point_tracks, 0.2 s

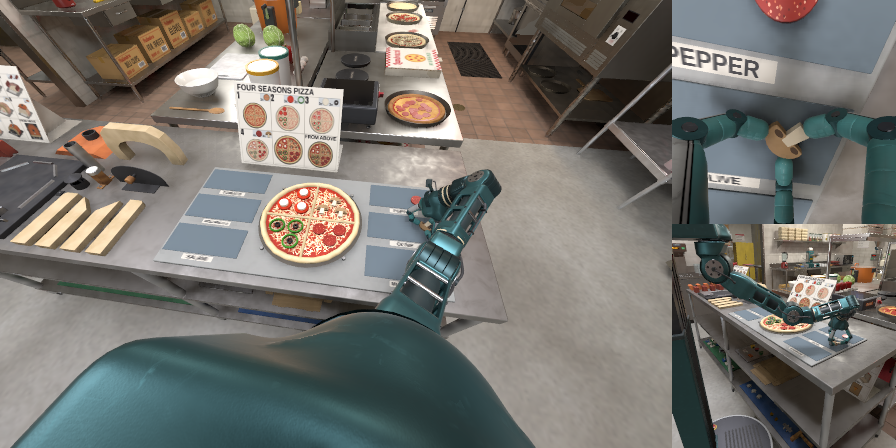R 303 9 770, 0 57 82, 88 38 -26, 40, tips 0 -25 137, 25 15 137, -26 15 137. Base. Head 25 55. Camera 650, 0 -57 -82
0: (436.3, 203.3, 0.671)
1: (414.7, 222.4, 0.778)
2: (431.8, 229.1, 0.762)
3: (0.000, -0.025, 0.137)
4: (0.025, 0.015, 0.137)
5: (-0.026, 0.015, 0.137)
base: (0.000, 0.000, 0.000)
head: (0.441, 0.959)

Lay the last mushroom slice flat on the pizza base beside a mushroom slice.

0: (436.3, 203.3, 0.671)
1: (417.1, 223.3, 0.775)
2: (429.4, 228.1, 0.764)
3: (0.000, -0.024, 0.135)
4: (0.018, 0.011, 0.133)
5: (-0.019, 0.011, 0.134)
